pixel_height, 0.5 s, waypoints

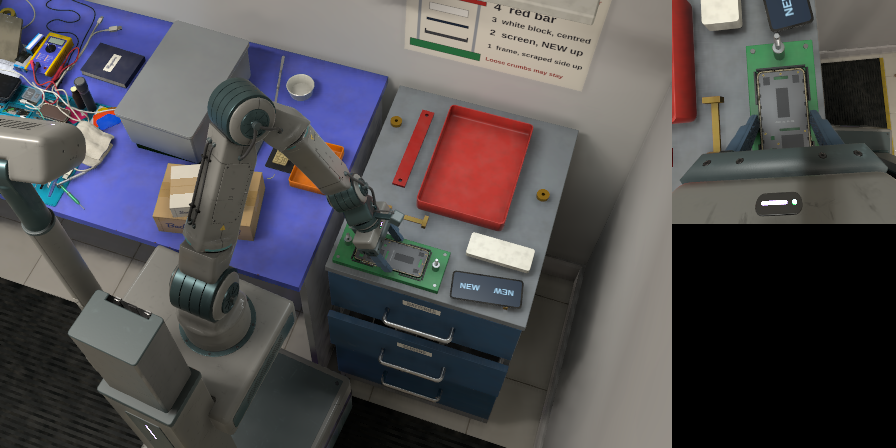R 60 1656 902, 43 89 -16, -34 0 -94, 73. Base. Camera 1689, -3 86 51, 100 4 0

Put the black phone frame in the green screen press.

R391251033500500500517 B500500500
